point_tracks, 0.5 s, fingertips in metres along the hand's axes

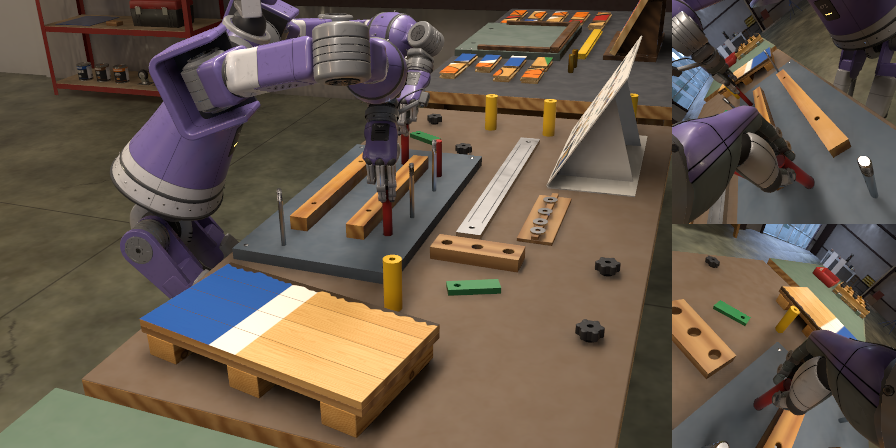R 101 -61 1553, 5 90 43, -16 43 -89, 10, tips 15 34 124, 24 57 125, 6 60 125, -10 44 55. L 164 -229 1908, 2 91 41, 41 -39 83, 10, tips 15 -33 124, 24 -56 126, 6 -60 125, -10 -43 55. Base. Camera 716, -5 -91 -42
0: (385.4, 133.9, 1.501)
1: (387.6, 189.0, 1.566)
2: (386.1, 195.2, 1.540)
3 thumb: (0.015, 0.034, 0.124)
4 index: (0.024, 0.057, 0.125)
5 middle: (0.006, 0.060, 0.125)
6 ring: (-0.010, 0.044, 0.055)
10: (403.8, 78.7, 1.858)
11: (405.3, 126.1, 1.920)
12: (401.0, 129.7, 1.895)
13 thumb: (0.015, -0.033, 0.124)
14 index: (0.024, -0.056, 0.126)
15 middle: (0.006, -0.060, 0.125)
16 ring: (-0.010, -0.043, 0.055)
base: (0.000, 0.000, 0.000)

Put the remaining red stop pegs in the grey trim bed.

0: (385.5, 139.9, 1.506)
1: (387.5, 195.6, 1.567)
2: (386.5, 199.8, 1.549)
3 thumb: (0.016, 0.051, 0.118)
4 index: (0.022, 0.048, 0.122)
5 middle: (0.006, 0.050, 0.121)
10: (404.0, 84.0, 1.863)
11: (404.7, 131.7, 1.921)
12: (401.9, 134.1, 1.905)
13 thumb: (0.016, -0.049, 0.119)
14 index: (0.022, -0.049, 0.123)
15 middle: (0.005, -0.051, 0.121)
